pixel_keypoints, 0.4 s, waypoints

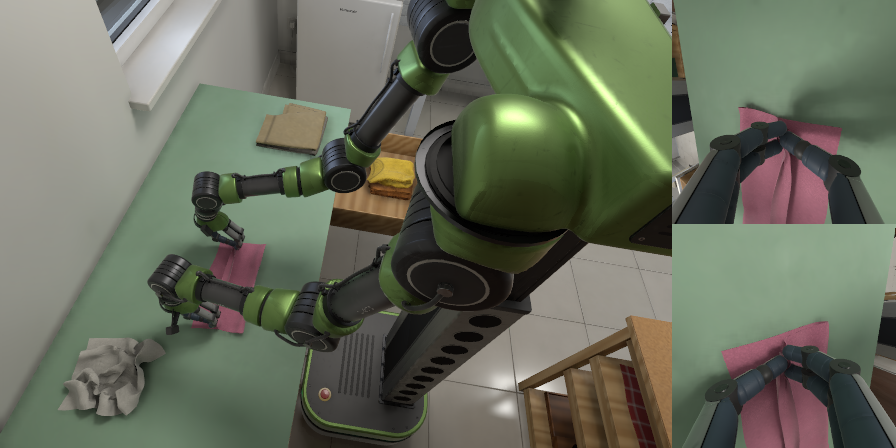R -298 58 1173, 38 59 71, 91 -11 -40, 0, tips 0 -5 142, 12 7 144, -12 7 145. L -329 251 1034, 38 57 72, -92 13 38, 0, tips 0 4 142, 12 -6 145, -12 -8 145. Base. Camera 1190, 9 -57 -82

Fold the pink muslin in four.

R373491502395528501401527501t500505498i500495498m500495498 L341613503370642501376641501t500494497i500505498m500507497 B500501500
